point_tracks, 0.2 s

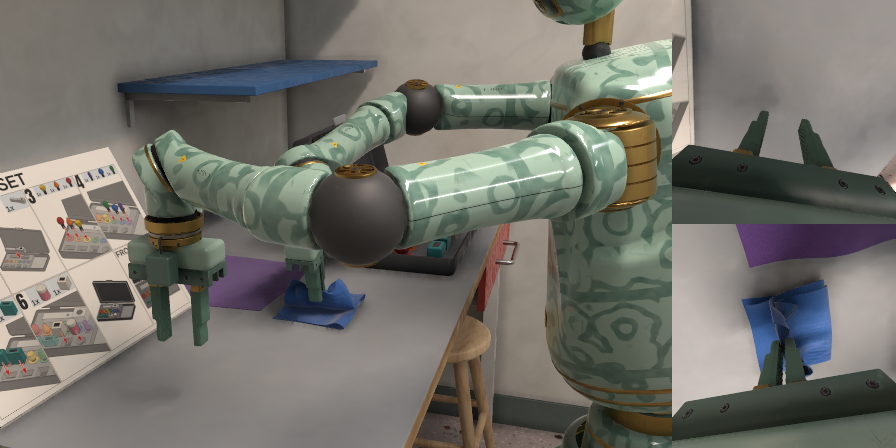R -31 110 1181, 8 87 48, 30 -48 82, 6. L -194 136 918, 1 97 26, 95 7 -31, 41. Base. Camera 469, -1 -96 -27
0: (308.8, 226.2, 1.123)
1: (313.3, 295.2, 1.170)
2: (318.5, 286.4, 1.191)
10: (174.7, 239.7, 0.887)
11: (202.9, 334.0, 0.909)
12: (160.3, 328.3, 0.928)
base: (0.000, 0.000, 0.000)

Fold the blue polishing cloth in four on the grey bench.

0: (308.6, 231.7, 1.122)
1: (313.5, 300.0, 1.171)
2: (318.4, 291.4, 1.191)
10: (174.9, 239.7, 0.887)
11: (203.1, 334.0, 0.909)
12: (160.5, 328.3, 0.927)
